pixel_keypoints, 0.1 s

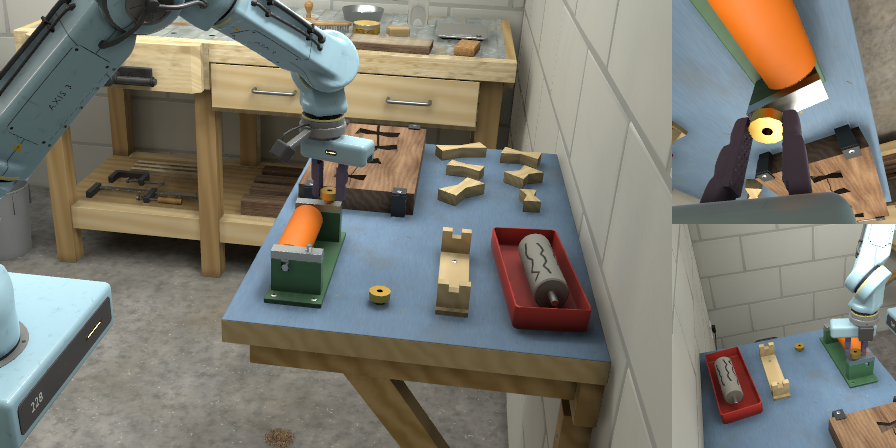R -22 -55 1269, -3 91 42, -90 -20 38, 27. Camera 571, 3 -91 -42

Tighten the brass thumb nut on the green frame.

R491334504492448505484441503
